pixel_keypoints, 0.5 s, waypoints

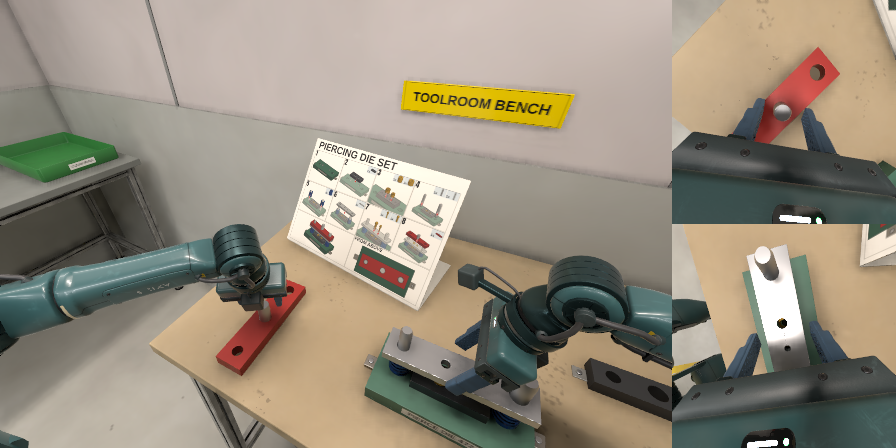R 188 209 446, -33 66 67, 47 -50 72, 68. L -147 155 594, -4 56 83, 99 -7 9, 52. Base. Camera 1387, 0 -82 -57

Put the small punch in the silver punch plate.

R760618411670694472697642437 L414576501 B500500500
